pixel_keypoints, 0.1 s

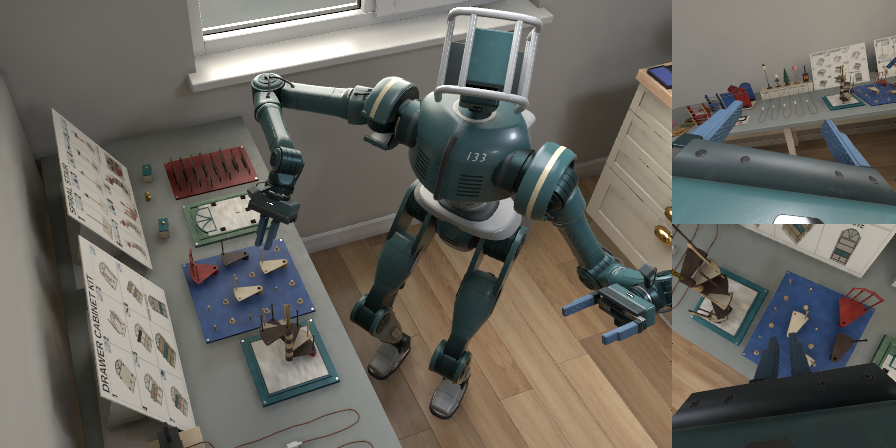R -174 46 1654, -28 92 28, -88 -37 31, 15. L 506 200 1385, -91 32 -25, -36 -34 87, 110. Base. Camera 1411, 4 -69 -73

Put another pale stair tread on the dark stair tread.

R442445528435516529423508529 L796616500 B500500500
